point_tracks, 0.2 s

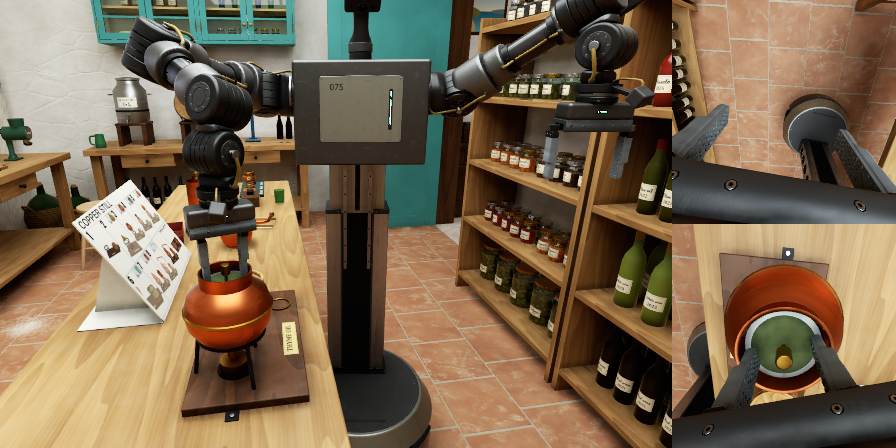R -197 82 729, 0 95 32, -89 15 -44, 54. L 448 -95 746, 1 95 33, -100 0 2, 110. Base. Camera 542, -1 -95 -33
0: (218.1, 204.2, 0.690)
1: (244.7, 265.1, 0.745)
2: (203.0, 273.4, 0.713)
10: (594.6, 101.8, 0.706)
11: (545.3, 170.7, 0.747)
12: (617.7, 170.5, 0.744)
base: (0.000, 0.000, 0.000)

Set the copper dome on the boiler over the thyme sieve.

0: (218.2, 201.4, 0.689)
1: (244.9, 262.5, 0.744)
2: (203.2, 270.7, 0.712)
10: (594.5, 101.8, 0.706)
11: (545.2, 170.6, 0.747)
12: (617.7, 170.5, 0.744)
